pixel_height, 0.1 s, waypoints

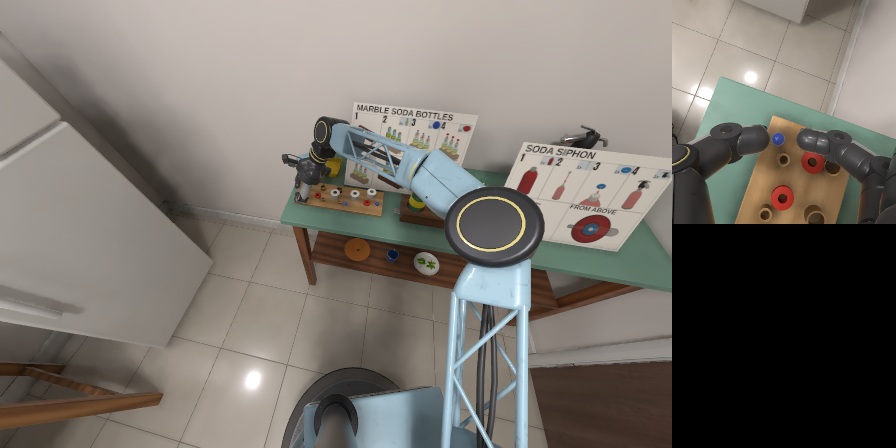R -145 617 572, -49 87 2, -8 -7 99, 24, tips 0 -25 158, 30 121 160, 0 22 160, -30 124 157. Base. Head 83 55. Camera 675, 0 82 57, 100 0 0

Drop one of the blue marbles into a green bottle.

R296191054500500500501t500499500i500505496m500500500r500500500 B500500500 E499500
